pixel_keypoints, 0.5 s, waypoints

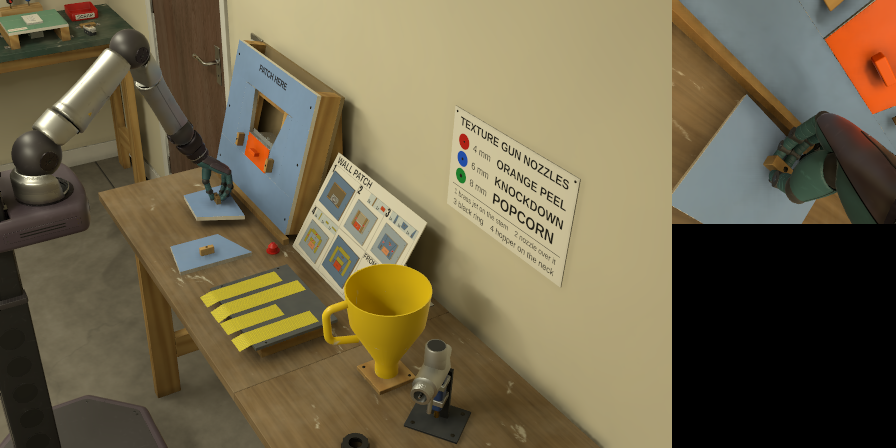R -359 -85 2552, -3 95 30, 88 -12 47, 9, tips 17 34 124, 22 59 125, 5 58 125, -12 55 122, -27 55 109. Base. Camera 1334, 1 -85 -53

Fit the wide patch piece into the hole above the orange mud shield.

R380388495377447496383447495t499521493i499488496m500495498r500497498l500500500 B500500500
